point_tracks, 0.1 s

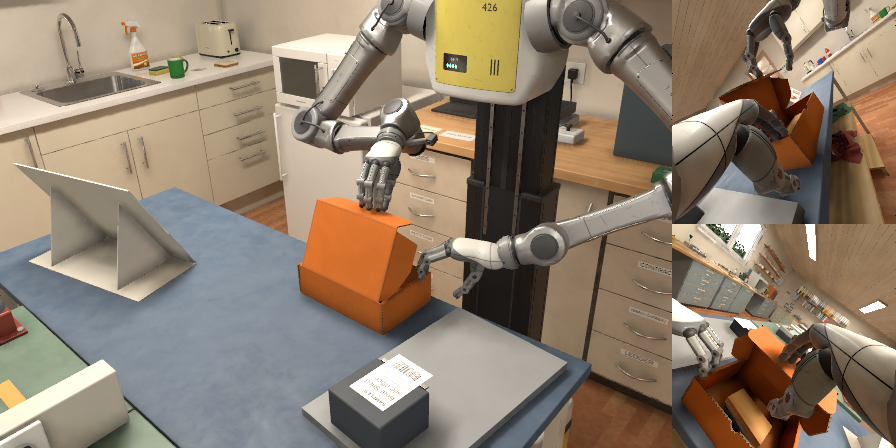R 97 -42 1293, -12 99 4, -38 -1 -93, 66, tips 12 9 134, 25 88 136, 6 94 135, -11 93 132. L 224 119 1260, -44 72 54, 84 54 -3, 67, tips 12 -9 134, 25 -91 135, 6 -94 136, -11 -92 132. Base. Camera 1592, -6 -89 -45
0: (386.8, 148.4, 1.288)
1: (385.7, 204.3, 1.333)
2: (373.5, 202.8, 1.254)
3: (0.012, 0.009, 0.134)
4: (0.025, 0.088, 0.136)
5: (0.006, 0.094, 0.135)
6: (-0.011, 0.093, 0.132)
10: (473.3, 239.4, 1.196)
11: (458.5, 290.7, 1.259)
12: (423.6, 268.1, 1.262)
13: (0.012, -0.009, 0.134)
14: (0.025, -0.091, 0.135)
15: (0.006, -0.094, 0.136)
16: (-0.011, -0.092, 0.132)
base: (0.000, 0.000, 0.000)

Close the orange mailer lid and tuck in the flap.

0: (388.9, 161.3, 1.305)
1: (385.6, 217.8, 1.337)
2: (374.7, 212.7, 1.259)
4: (0.025, 0.090, 0.136)
5: (0.007, 0.090, 0.135)
10: (472.0, 241.6, 1.197)
11: (455.7, 291.0, 1.261)
12: (426.4, 273.0, 1.264)
15: (0.006, -0.086, 0.136)
16: (-0.011, -0.093, 0.132)
